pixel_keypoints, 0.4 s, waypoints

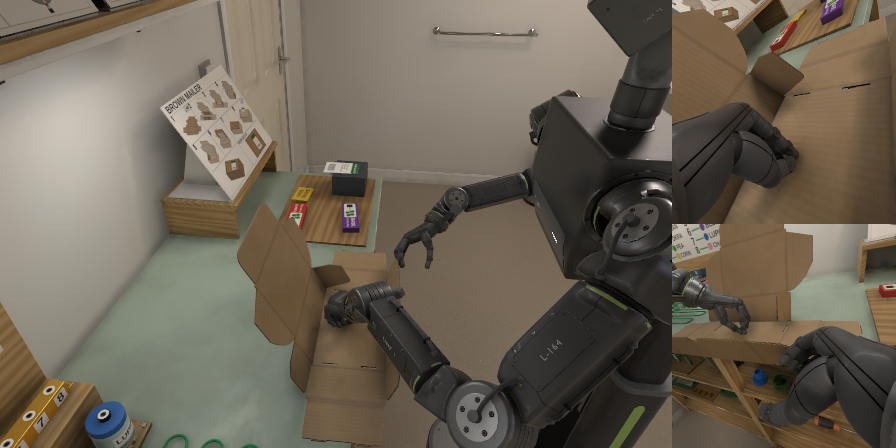R 199 100 1094, -9 95 -30, -99 -6 9, 49, tips 12 9 104, 18 70 105, 3 70 105, -10 70 102, -23 72 92. L 26 219 988, 5 73 68, 62 51 -60, 0, tips 12 -35 101, 19 -41 105, 3 -38 103, -10 -40 101, -23 -44 91. Base. Camera 1599, -1 -83 -56

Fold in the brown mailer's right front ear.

R560494494573563493543560494t500500500i500500500m500500500l500499500 L508597505514650504509642504t499500500i499502499m500497503r499497502l500499500 B500500500
